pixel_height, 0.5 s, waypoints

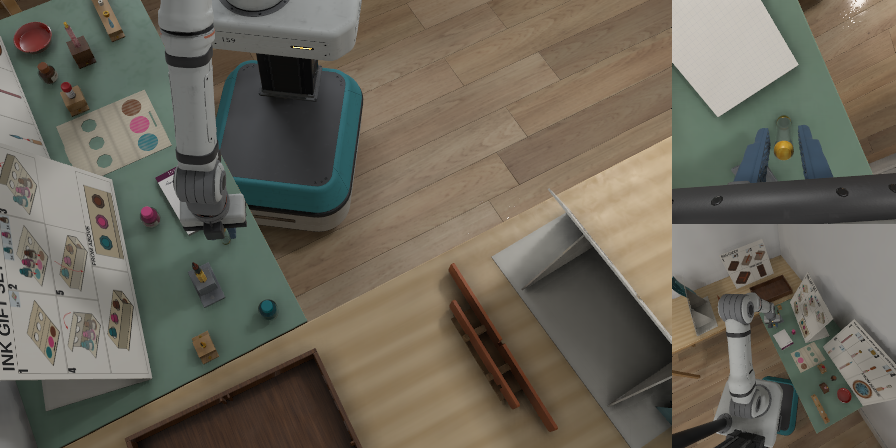R -217 1160 465, 0 100 0, 100 0 8, 27. Base. Camera 1206, 0 92 38, 100 0 0

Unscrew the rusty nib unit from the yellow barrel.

R220228062500520500500 B500500500
